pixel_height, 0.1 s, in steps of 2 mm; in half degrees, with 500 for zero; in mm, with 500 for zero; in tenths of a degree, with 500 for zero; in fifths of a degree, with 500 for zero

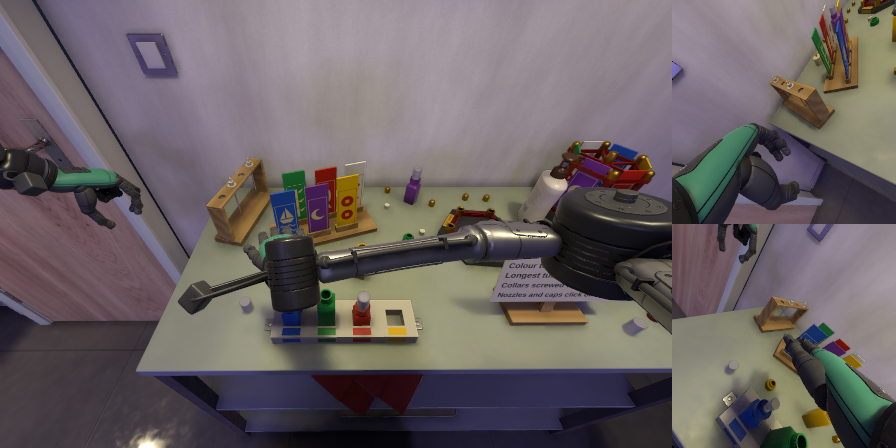R -97 411 273, -2 100 9, -34 -9 94, 30, tips 56 104 75, 27 143 97, 4 153 102, -18 145 98, -40 121 86. L -459 393 429, 0 100 1, -50 1 -86, 38, tips 15 -20 125, 23 -74 125, 6 -73 125, -10 -40 66, -21 -39 60. Base. Head 0 40. Camera 1360, 0 70 71, 100 0 0

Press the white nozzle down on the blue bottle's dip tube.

R276278465516500506500i500499500m500500500r500500500l500501499 L121214484500500500499t500500500i500500500m500500501r500500500l500500500 B500500500
